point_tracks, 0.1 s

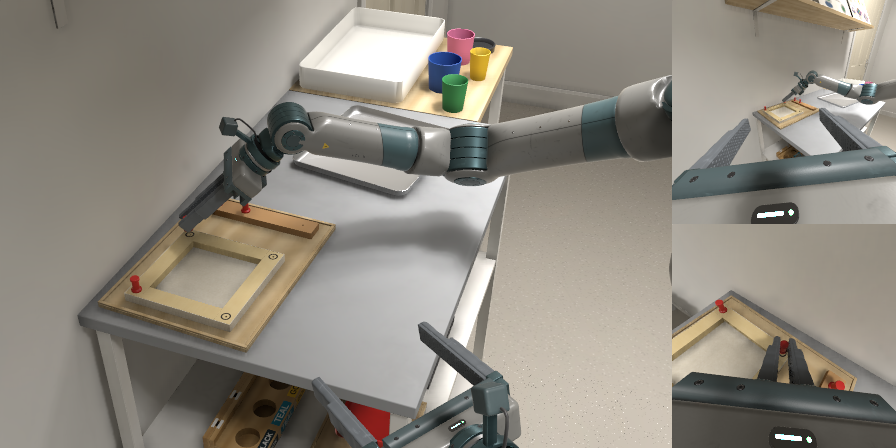R -267 -7 1469, -73 60 32, -12 -57 81, 15. L 45 153 897, -48 -37 79, 86 -39 34, 128. Base. Camera 1726, 0 -81 -58
0: (232.9, 177.6, 1.431)
1: (186.7, 224.4, 1.455)
2: (187.2, 213.5, 1.483)
10: (439.6, 423.9, 0.802)
11: (430.5, 332.8, 0.923)
12: (318.0, 393.2, 0.872)
base: (0.000, 0.000, 0.000)

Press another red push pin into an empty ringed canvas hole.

0: (233.3, 180.9, 1.435)
1: (187.4, 225.1, 1.466)
2: (187.7, 218.8, 1.482)
10: (439.8, 423.7, 0.803)
11: (430.7, 332.6, 0.923)
12: (318.1, 392.9, 0.872)
